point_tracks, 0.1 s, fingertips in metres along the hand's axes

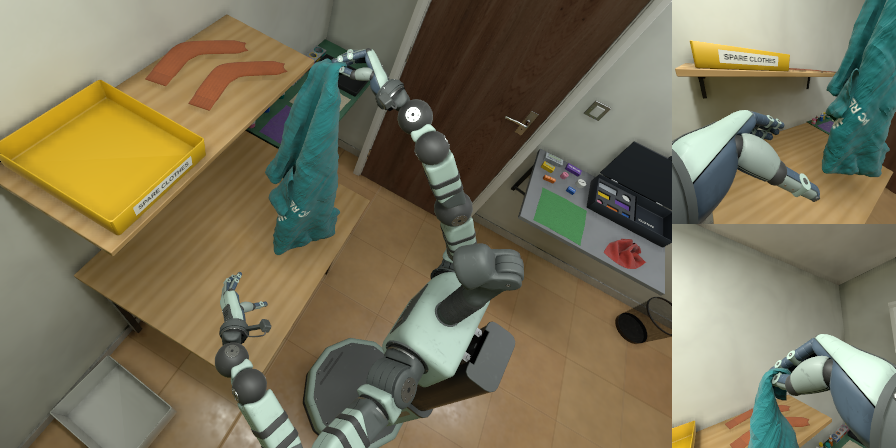R 3 -339 814, -97 -14 21, 14 -99 -1, 0, tips 12 32 105, 18 41 105, 4 40 105, -10 39 102. L -216 168 978, 36 -24 90, 69 71 -9, 81, tips 12 10 103, 18 -89 104, 3 -90 105, -11 -90 102. Base. Camera 1429, 20 -51 -83
0: (393.2, 65.6, 0.789)
1: (335.9, 67.4, 0.814)
2: (337.2, 58.0, 0.814)
3 thumb: (0.012, 0.032, 0.105)
4 index: (0.018, 0.041, 0.105)
5 middle: (0.004, 0.040, 0.105)
6 ring: (-0.010, 0.039, 0.102)
10: (220.0, 310.3, 0.870)
11: (263.4, 303.7, 0.974)
12: (236.6, 274.8, 0.983)
13 thumb: (0.012, 0.010, 0.103)
14 index: (0.018, -0.089, 0.104)
15 middle: (0.003, -0.090, 0.105)
16 ring: (-0.011, -0.090, 0.102)
base: (0.000, 0.000, 0.000)

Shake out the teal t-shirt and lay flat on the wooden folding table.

0: (393.4, 65.6, 0.788)
1: (336.0, 67.3, 0.814)
2: (337.3, 58.0, 0.814)
3 thumb: (0.018, 0.069, 0.084)
4 index: (0.015, 0.020, 0.093)
5 middle: (0.004, 0.031, 0.099)
6 ring: (-0.010, 0.038, 0.102)
10: (220.0, 310.4, 0.870)
11: (263.4, 303.7, 0.974)
12: (236.6, 274.9, 0.983)
13 thumb: (0.012, 0.010, 0.104)
14 index: (0.018, -0.088, 0.104)
